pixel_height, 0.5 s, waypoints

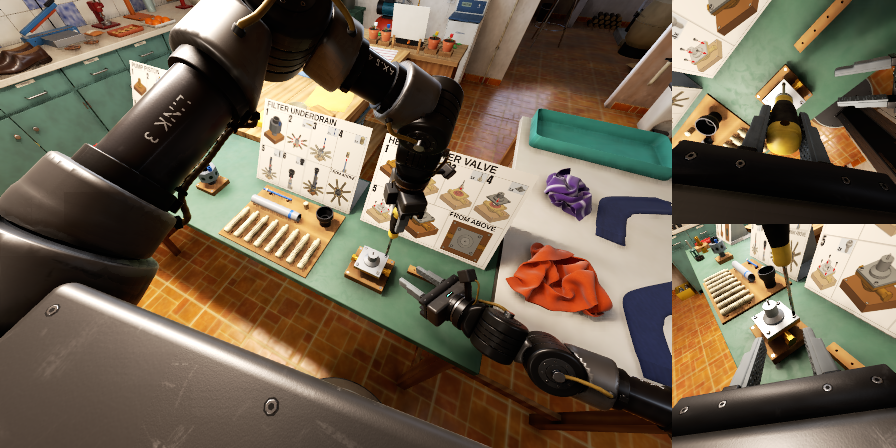R 189 574 282, -50 43 75, 83 0 55, 46. L 148 473 380, 0 100 1, 8 1 -100, 33. Base. Camera 706, 0 79 62, 100 0 0

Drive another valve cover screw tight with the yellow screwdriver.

R412276132 L397221230499630501468 B500500500
